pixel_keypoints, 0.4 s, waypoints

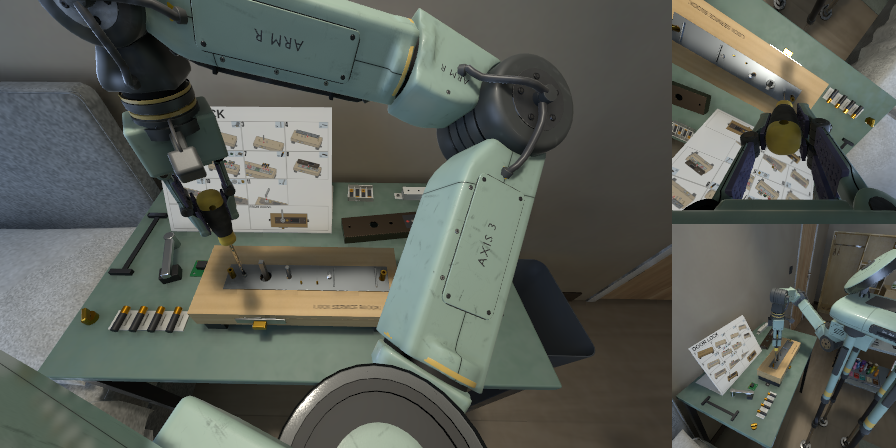R -174 -17 384, 0 67 74, -87 37 -33, 31. Base. Head 22 48. Camera 536, 0 -67 -74

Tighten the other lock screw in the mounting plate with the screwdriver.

R344370502386486472374480531 B500500500 E499500
